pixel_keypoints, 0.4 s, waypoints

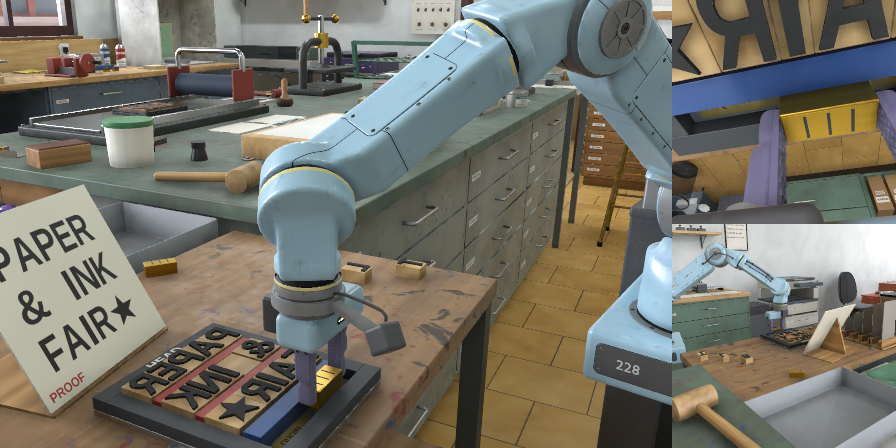R -25 161 635, 0 96 29, 48 -26 84, 49. Base. Camera 388, 0 -95 -30

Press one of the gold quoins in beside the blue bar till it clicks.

R470570504456763508487720497 B500500500
